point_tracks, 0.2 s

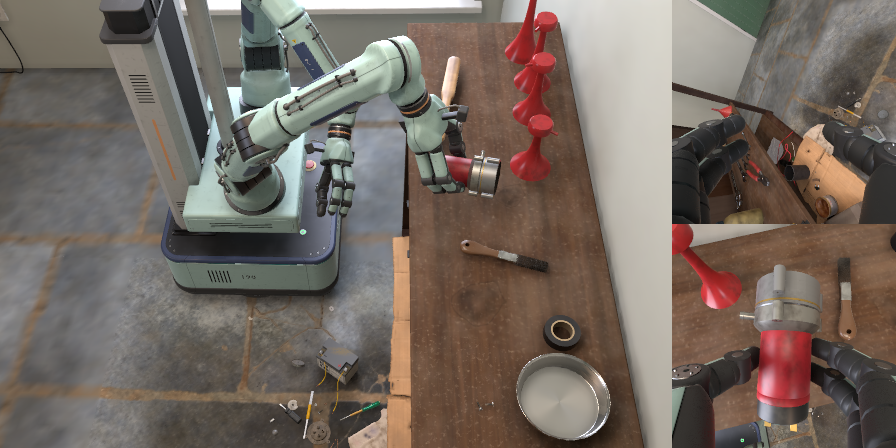R 231 -105 1399, 49 59 64, -32 81 -49, 46, tips 0 -34 176, 15 36 178, -15 34 177. L -16 -39 1812, -13 99 -7, -39 2 92, 85, tips 0 55 176, 15 -52 178, -15 -53 178. Camera 2081, -5 -58 -81
0: (428.9, 127.2, 1.321)
1: (458.1, 155.9, 1.415)
2: (449.8, 182.3, 1.382)
3: (0.000, -0.034, 0.176)
4: (0.015, 0.036, 0.178)
5: (-0.015, 0.034, 0.177)
10: (334.9, 160.5, 1.821)
11: (321.0, 208.2, 1.860)
12: (336.9, 206.7, 1.763)
13: (0.000, 0.055, 0.176)
14: (0.015, -0.052, 0.178)
15: (-0.015, -0.053, 0.178)

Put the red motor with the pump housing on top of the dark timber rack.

0: (441.7, 121.9, 1.333)
1: (468.8, 156.3, 1.421)
2: (460.8, 175.8, 1.395)
3: (0.000, -0.004, 0.165)
4: (0.015, 0.009, 0.170)
5: (-0.015, 0.011, 0.171)
10: (334.8, 160.5, 1.820)
11: (320.9, 208.2, 1.860)
12: (336.8, 206.6, 1.763)
13: (0.000, 0.056, 0.176)
14: (0.015, -0.053, 0.178)
